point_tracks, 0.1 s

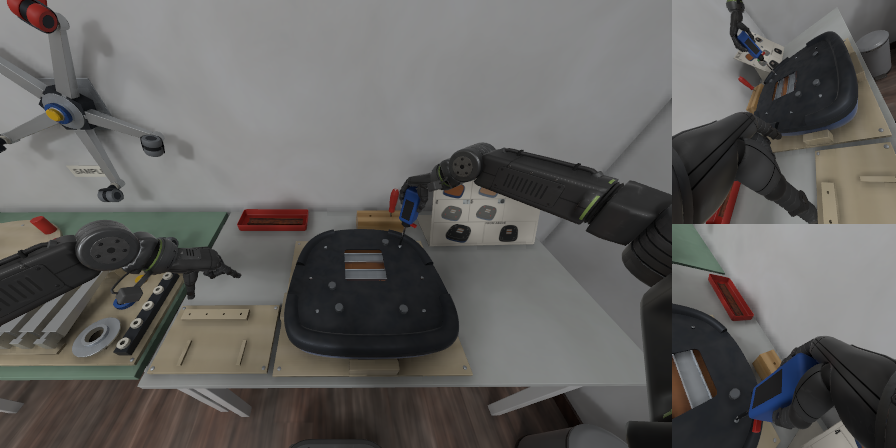R 207 -54 632, -10 74 67, -45 -63 63, 36, tips 1 13 103, 18 59 105, 4 64 106, -11 67 103, -23 57 92. L -267 134 497, 0 74 67, -85 36 -40, 60, tips 13 10 103, 13 -88 104, 5 -37 63, -9 -34 56, -18 -33 50. Base. Head 0 42. Camera 1443, 0 -74 -67
0: (423.9, 164.9, 0.552)
1: (415.2, 209.6, 0.614)
2: (402.1, 198.1, 0.649)
3: (0.001, 0.013, 0.103)
4: (0.018, 0.059, 0.105)
5: (0.004, 0.064, 0.106)
6: (-0.011, 0.067, 0.103)
7: (-0.023, 0.057, 0.092)
10: (191.3, 247.3, 0.417)
11: (194.9, 292.2, 0.482)
12: (233.1, 275.4, 0.513)
13: (0.013, 0.010, 0.103)
14: (0.013, -0.088, 0.104)
15: (0.005, -0.037, 0.063)
16: (-0.009, -0.034, 0.056)
17: (-0.018, -0.033, 0.050)
base: (0.000, 0.000, 0.000)
head: (-0.001, 0.732)

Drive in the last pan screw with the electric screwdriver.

0: (423.1, 169.5, 0.559)
1: (412.6, 211.6, 0.626)
2: (403.1, 203.0, 0.652)
3: (0.004, 0.036, 0.099)
4: (0.018, 0.048, 0.102)
5: (0.004, 0.055, 0.103)
6: (-0.011, 0.063, 0.102)
10: (191.2, 247.5, 0.417)
11: (194.7, 292.4, 0.481)
12: (233.1, 275.5, 0.513)
14: (0.013, -0.089, 0.104)
15: (0.006, -0.037, 0.063)
